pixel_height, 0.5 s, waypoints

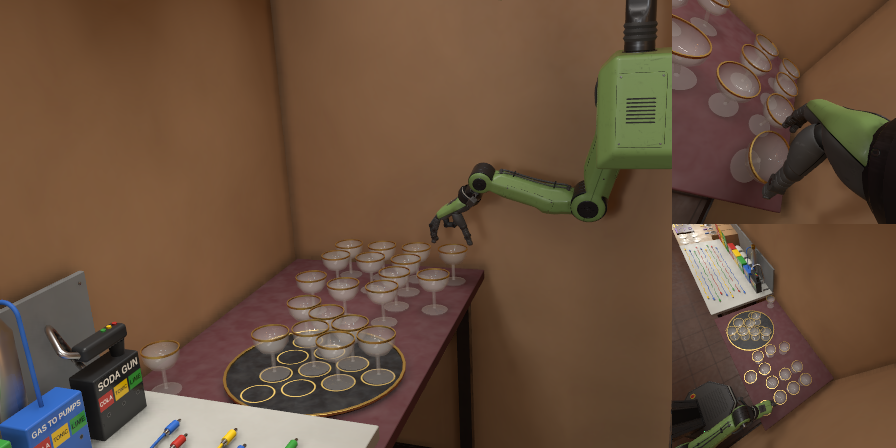R 290 642 1985, 9 98 15, -85 0 53, 93, tips 15 -7 124, 24 101 126, 6 101 125, -10 40 66. Base. Camera 774, -2 28 96, 100 8 0

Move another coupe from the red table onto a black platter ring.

R451247106500498500471t500512500i500488500m500488500r500501500 B500500500
